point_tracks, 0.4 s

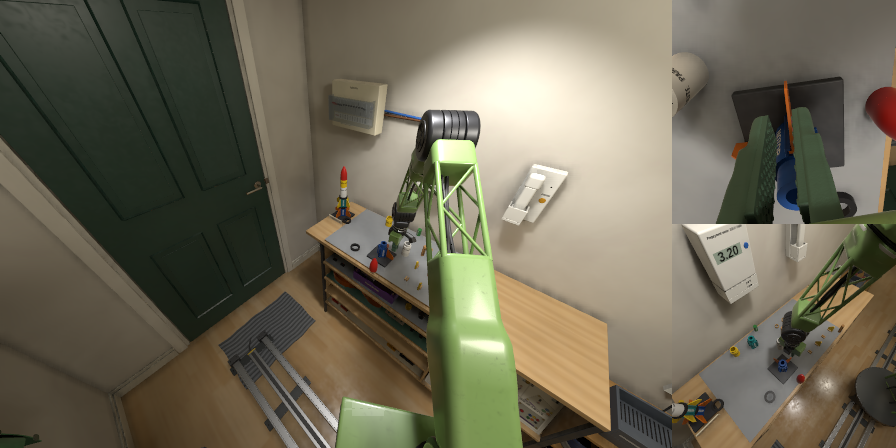R 301 134 1152, 0 78 63, -59 51 -62, 14. Base. Camera 931, 0 -78 -63
0: (397.6, 231.5, 1.076)
1: (394.9, 247.2, 1.162)
2: (392.1, 251.0, 1.141)
base: (0.000, 0.000, 0.000)

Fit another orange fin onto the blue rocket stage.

0: (416.0, 236.7, 1.028)
1: (410.4, 252.0, 1.118)
2: (410.5, 257.5, 1.090)
